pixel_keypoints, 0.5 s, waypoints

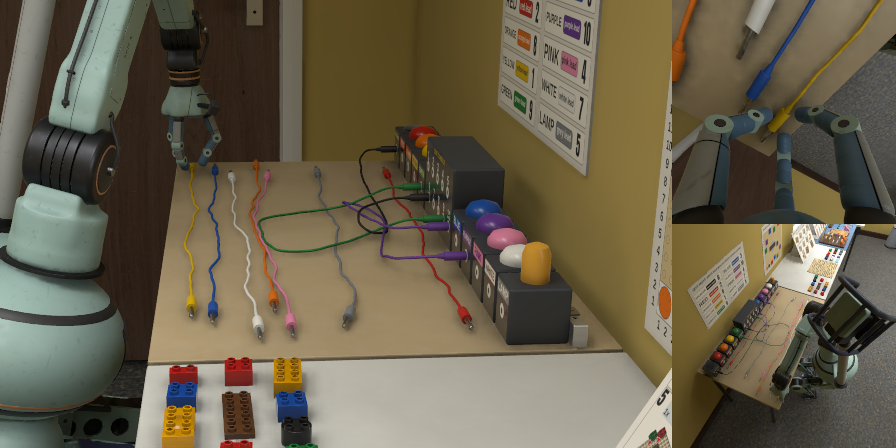R -285 -124 2185, 2 96 29, -97 9 -21, 30, tips 0 -24 146, 20 11 147, -20 11 146. Base. Camera 1292, 1 -96 -29

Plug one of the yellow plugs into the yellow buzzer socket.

R350324502369412502340416502i500500500m500500500 B500500500
